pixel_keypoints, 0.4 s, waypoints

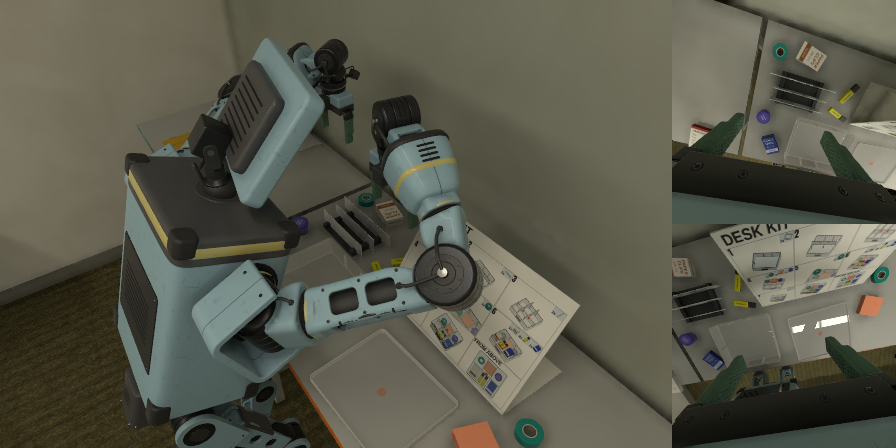R 121 -35 1008, 6 76 65, 53 52 -67, 110. L 2 -261 1347, 7 76 65, 57 50 -65, 107. Base. Camera 1012, -6 -76 -65

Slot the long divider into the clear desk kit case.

R558401500 L513336522528397540502389502
